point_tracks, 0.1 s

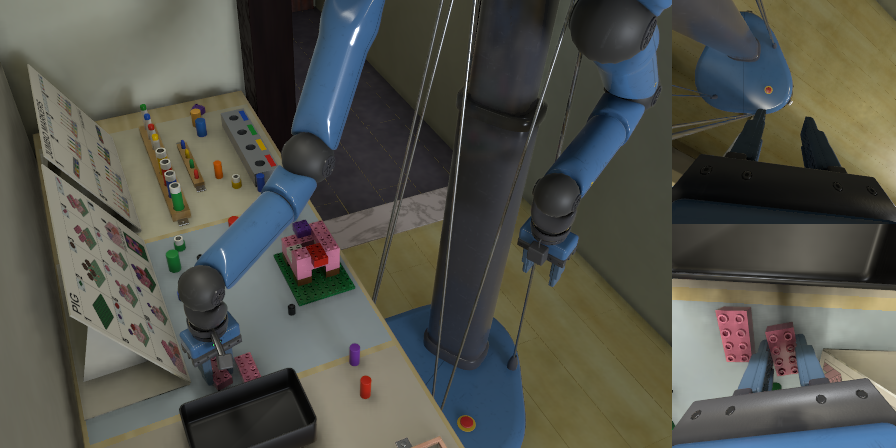R -220 271 1251, 0 75 66, -80 40 -45, 30. L 402 92 1323, 12 64 76, 75 45 -49, 46. Base. Camera 1056, 0 -75 -67
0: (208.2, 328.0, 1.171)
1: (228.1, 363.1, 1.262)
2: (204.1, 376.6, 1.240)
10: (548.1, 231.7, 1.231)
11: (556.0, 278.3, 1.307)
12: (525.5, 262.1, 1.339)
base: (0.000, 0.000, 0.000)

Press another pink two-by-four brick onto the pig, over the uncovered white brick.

0: (208.3, 328.3, 1.172)
1: (221.2, 367.3, 1.256)
2: (211.5, 372.7, 1.247)
10: (548.1, 231.7, 1.231)
11: (556.0, 278.4, 1.307)
12: (525.6, 262.1, 1.339)
